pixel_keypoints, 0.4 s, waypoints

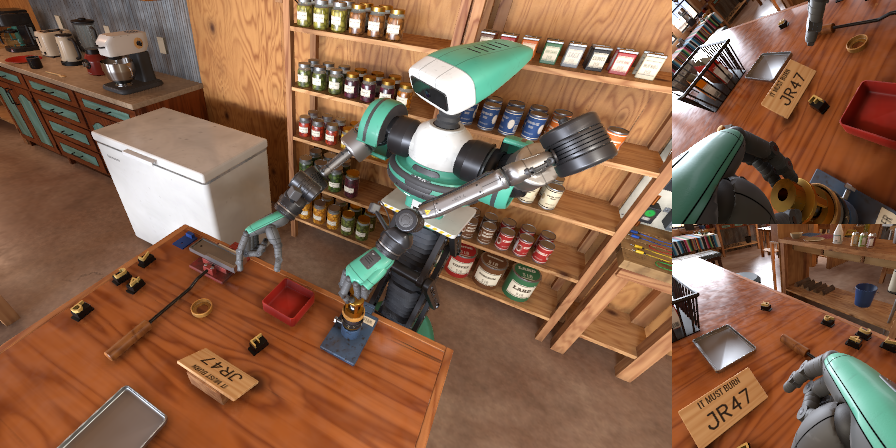R -184 100 792, -3 100 0, -100 -3 -6, 48, tips 15 4 125, 15 90 126, 6 43 74, -10 40 66, -21 39 60. L 49 165 796, -6 78 62, 87 -27 42, 19, tips 13 -29 124, 25 -63 125, 6 -64 125, -10 -42 56, -22 -42 51. Base. Camera 794, 6 -78 -62

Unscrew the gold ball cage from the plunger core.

R424486500439561500407560500t500499500i500500500m500500500r500500501l500500501 L524546500520594501518605498t507465485i497516494m499517492r500500500l501501501 B500500500
